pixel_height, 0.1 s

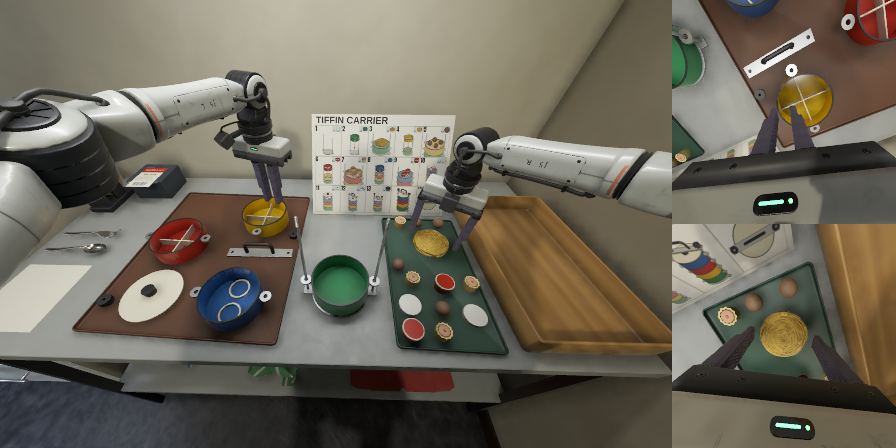R 270 459 413, -1 100 0, 83 0 -55, 108. L -171 380 483, 0 100 0, -94 0 34, 22. Base. Head 0 45. Camera 503, 0 71 71, 100 0 0

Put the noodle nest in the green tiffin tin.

R431239027500500500500 L272196122 B500500500
